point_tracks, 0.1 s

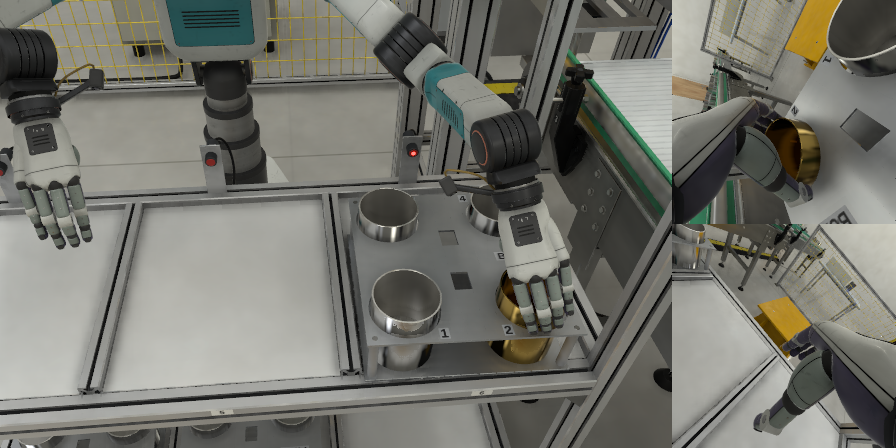R -360 -14 814, 1 76 65, 38 60 -71, 93, tips 15 -13 121, 21 95 121, 4 97 123, -13 99 119, -28 97 101. L 269 98 813, 34 67 66, 1 -71 70, 93, tips 16 8 122, 22 -104 118, 4 -102 123, -12 -100 120, -28 -97 101. Camera 733, 1 -73 -68
0: (50.7, 140.0, 0.737)
1: (75.7, 190.8, 0.854)
2: (81.0, 238.1, 0.774)
3: (0.015, -0.013, 0.121)
4: (0.021, 0.095, 0.121)
5: (0.004, 0.097, 0.123)
6: (-0.013, 0.099, 0.119)
7: (-0.028, 0.097, 0.101)
10: (516.1, 237.3, 0.733)
11: (519.0, 262.3, 0.853)
12: (536.7, 326.7, 0.773)
13: (0.016, 0.008, 0.122)
14: (0.022, -0.104, 0.118)
15: (0.004, -0.102, 0.123)
16: (-0.012, -0.100, 0.120)
17: (-0.028, -0.097, 0.101)

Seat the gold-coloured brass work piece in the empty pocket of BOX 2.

0: (60.6, 147.8, 0.731)
1: (95.8, 191.3, 0.855)
2: (94.2, 244.0, 0.776)
3: (0.015, -0.023, 0.115)
4: (0.021, 0.092, 0.122)
5: (0.004, 0.086, 0.123)
6: (-0.013, 0.089, 0.119)
7: (-0.028, 0.090, 0.104)
10: (517.3, 233.0, 0.729)
11: (520.1, 258.7, 0.848)
12: (537.9, 323.2, 0.769)
13: (0.013, 0.017, 0.118)
14: (0.021, -0.110, 0.114)
15: (0.004, -0.111, 0.119)
16: (-0.012, -0.110, 0.117)
17: (-0.028, -0.106, 0.095)
